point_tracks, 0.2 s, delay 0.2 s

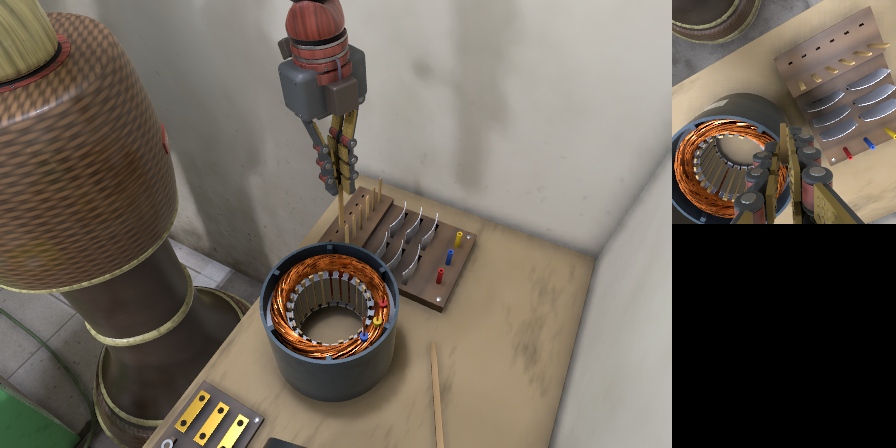R 1 -62 628, 10 70 71, 82 -46 34, 6. Camera 684, -4 -65 -76
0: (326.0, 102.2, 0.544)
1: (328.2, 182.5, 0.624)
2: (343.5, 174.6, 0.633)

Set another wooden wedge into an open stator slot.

0: (319.8, 165.8, 0.474)
1: (320.0, 245.3, 0.556)
2: (335.8, 242.1, 0.559)
